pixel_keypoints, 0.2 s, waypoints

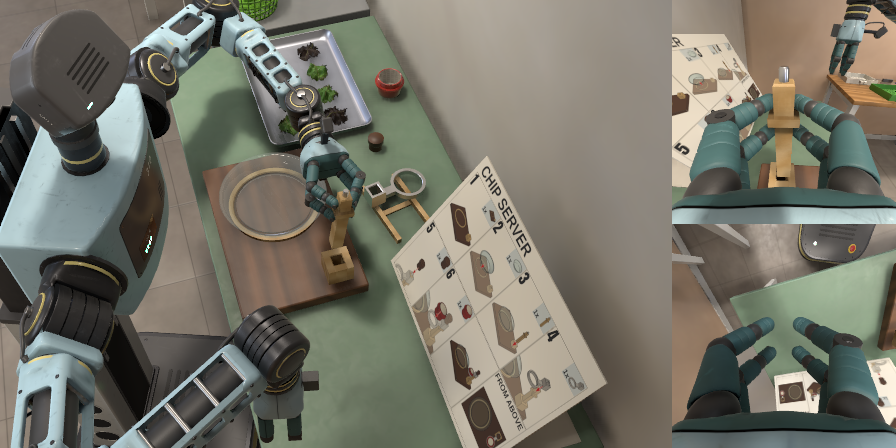R -76 266 1038, -1 58 82, -6 -82 58, 18, tips 19 -17 131, 19 17 131, -19 17 131, -19 -17 131. L 9 -30 1236, 30 81 -50, -95 20 -25, 13, tips 19 14 129, 19 -15 130, -19 -15 130, -19 15 129. Base. Camera 1200, 1 -58 -81

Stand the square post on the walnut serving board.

R442729501447800501446761501t500500500m500500500r500501500 L479408514494488511506483507t500476487i500538473m500538473r500462474 B500500500
